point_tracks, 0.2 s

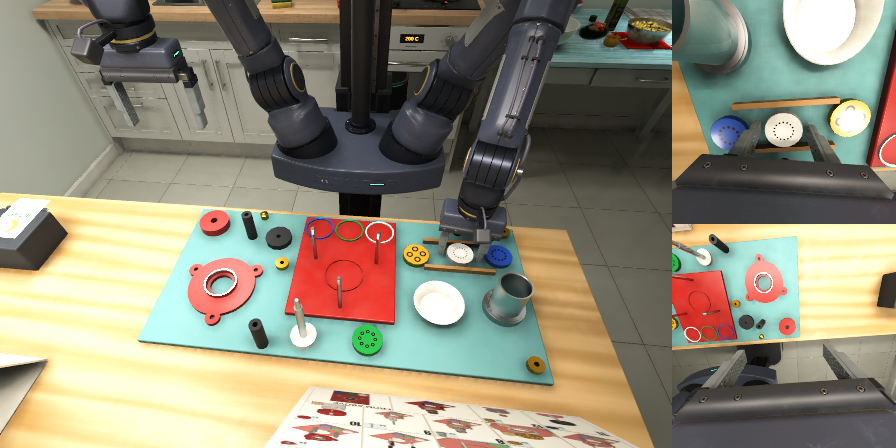R -281 -174 611, 3 68 73, -99 -6 10, 110. L 258 58 764, 3 68 73, -96 -18 20, 65. Base. Camera 1495, -3 -68 -73
0: (134.0, 42.2, 0.524)
1: (202.8, 119.0, 0.605)
2: (128.0, 116.5, 0.618)
10: (474.2, 209.6, 0.677)
11: (438.9, 247.0, 0.773)
12: (481.4, 254.9, 0.756)
base: (0.000, 0.000, 0.000)

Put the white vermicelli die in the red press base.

10: (473.8, 209.8, 0.677)
11: (444.8, 248.2, 0.771)
12: (474.7, 253.8, 0.759)
